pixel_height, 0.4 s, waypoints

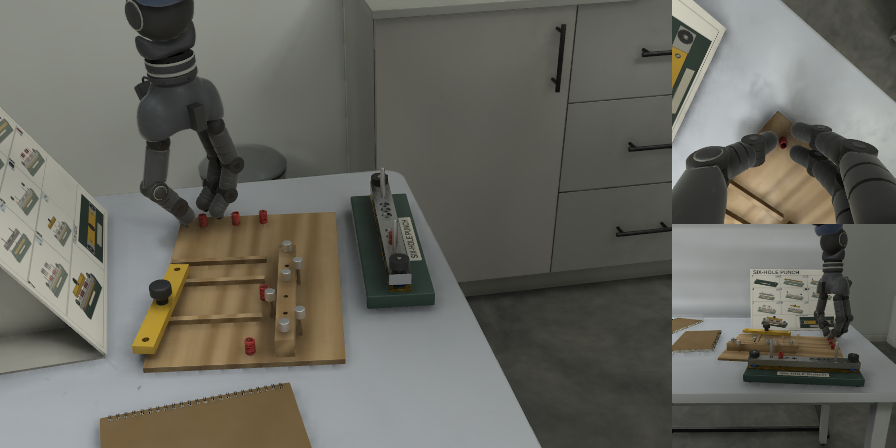R -197 517 1005, 5 100 4, 76 -7 65, 15, tips 0 -19 177, 15 17 178, -15 18 178. Camera 553, -2 48 88, 100 3 0

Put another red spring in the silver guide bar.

R198208029500500500499t500503500i500498500m500497500
